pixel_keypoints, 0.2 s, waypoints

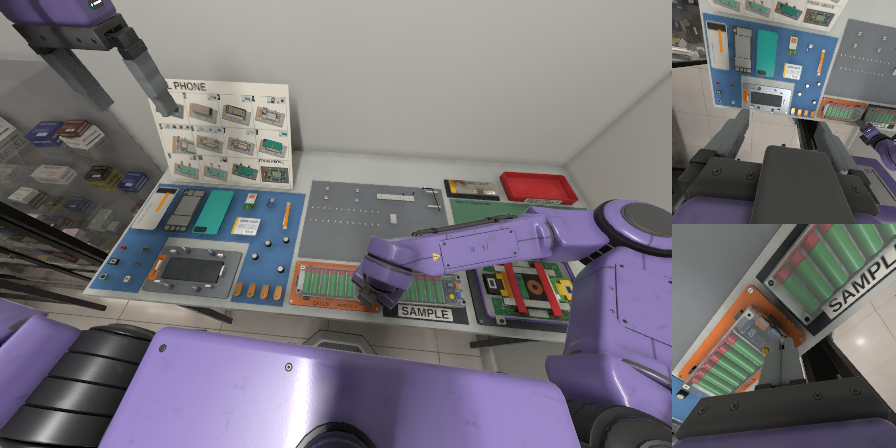R 83 168 524, 0 53 85, 77 54 -34, 5. L -300 -180 329, 0 53 85, 99 10 -7, 94. Base. Head 7 58. Camera 1382, 0 -53 -85

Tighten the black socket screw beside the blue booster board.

R543581500533600501536611499 L206145500 B500500500
